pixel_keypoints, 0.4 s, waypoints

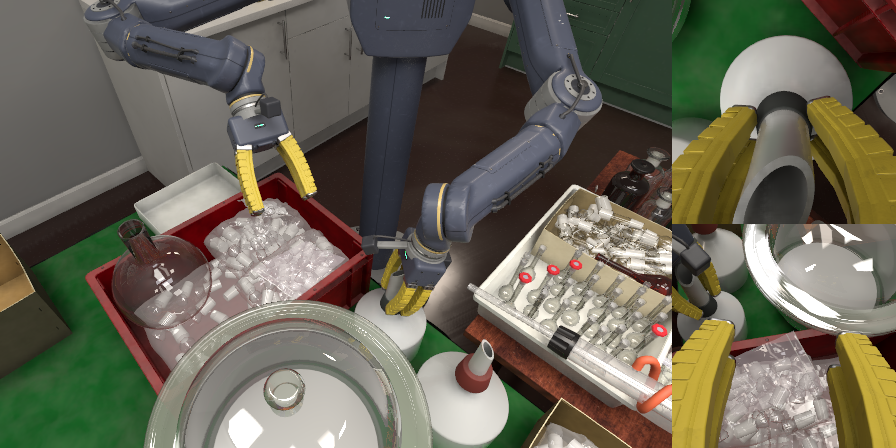R -88 -35 702, 34 94 0, -89 32 -31, 71. L 112 142 802, -25 67 70, -6 -73 68, 35. Camera 833, 1 -68 -73

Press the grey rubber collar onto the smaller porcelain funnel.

R423368500471456499422480501 L581564522555603516560634523
